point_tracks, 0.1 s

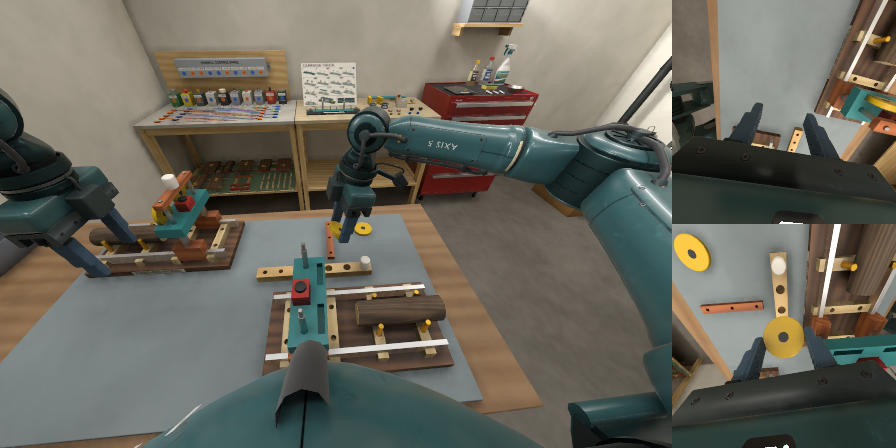R 9 7 486, -21 75 62, 25 66 -71, 54. L -352 44 354, 0 74 67, -9 -67 74, 58. Base. Camera 512, 0 -74 -67
0: (354.0, 177.5, 0.411)
1: (335.1, 215.3, 0.513)
2: (344.1, 238.2, 0.460)
10: (45.7, 186.3, 0.273)
11: (126.7, 233.5, 0.383)
12: (94.6, 271.3, 0.325)
base: (0.000, 0.000, 0.000)

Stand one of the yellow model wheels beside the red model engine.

0: (368.6, 184.4, 0.386)
1: (332.4, 221.4, 0.473)
2: (338.6, 244.2, 0.425)
10: (45.6, 186.4, 0.273)
11: (126.7, 233.5, 0.383)
12: (94.6, 271.3, 0.325)
